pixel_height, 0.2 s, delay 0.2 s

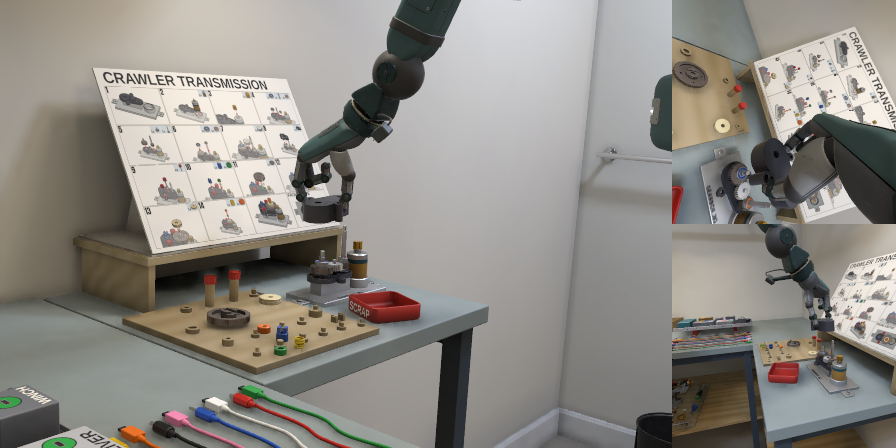R -12 176 1239, 6 96 26, -97 0 23, 28, tips 15 17 124, 15 75 126, 6 45 62. Base. Camera 336, 1 17 99, 100 -5 0

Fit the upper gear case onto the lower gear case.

R329207148500504500485t501516498i501484497m500500501 B500500500
